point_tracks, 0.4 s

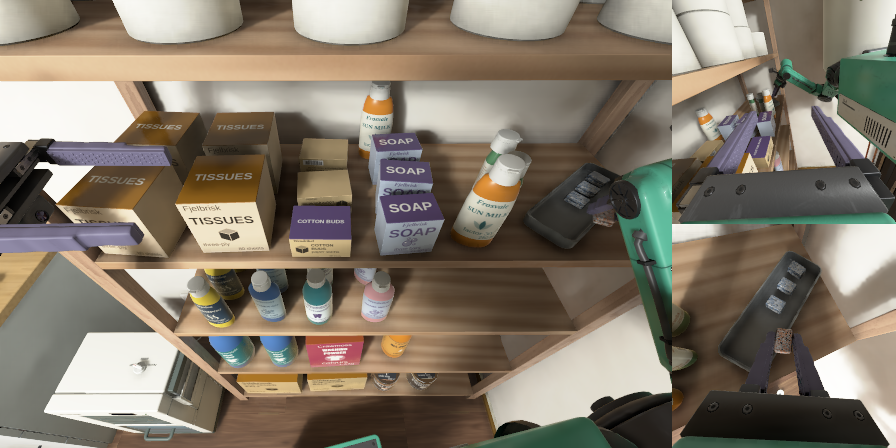R 450 -21 482, 34 12 93, 88 31 -36, 26. L -169 -29 252, 99 -2 11, 8 80 -60, 80. Camera 735, 0 -66 -75
0: (657.5, 195.1, 0.370)
1: (590.7, 206.5, 0.490)
2: (624.3, 214.7, 0.474)
10: (-16.5, 190.6, 0.239)
11: (118.6, 237.7, 0.222)
12: (156.2, 152.0, 0.282)

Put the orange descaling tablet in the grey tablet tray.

0: (629.4, 180.4, 0.394)
1: (563.2, 194.9, 0.515)
2: (590.2, 200.6, 0.505)
10: (-14.7, 190.0, 0.240)
11: (119.7, 236.8, 0.224)
12: (156.9, 151.6, 0.283)
